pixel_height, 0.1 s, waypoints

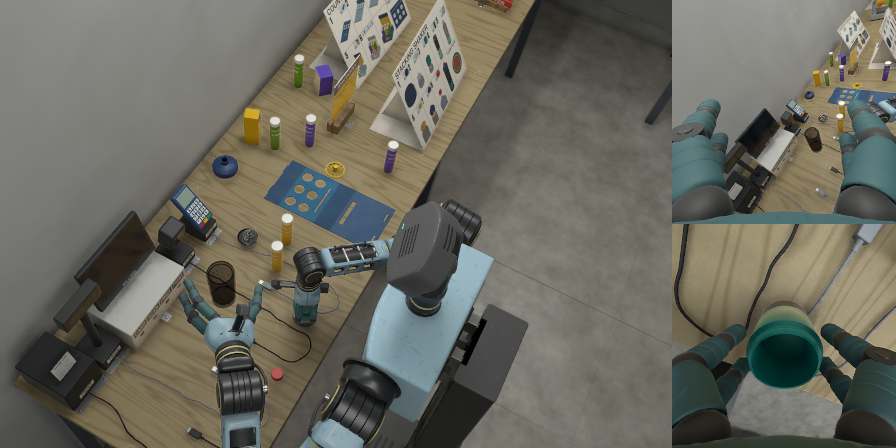R 43 1671 819, 0 100 0, 1 0 100, 67, tips 19 -42 131, 19 41 131, -19 41 131, -19 -41 131. L -125 1161 585, -23 29 93, 93 35 12, 112, tips 19 66 131, 19 -66 131, -19 -66 131, -19 66 131. Base. Camera 1737, 6 84 54, 100 -7 0

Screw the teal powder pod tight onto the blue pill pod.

R305305064500412500500t500501500i500501500m500502500r500500500 L221295574500500500500
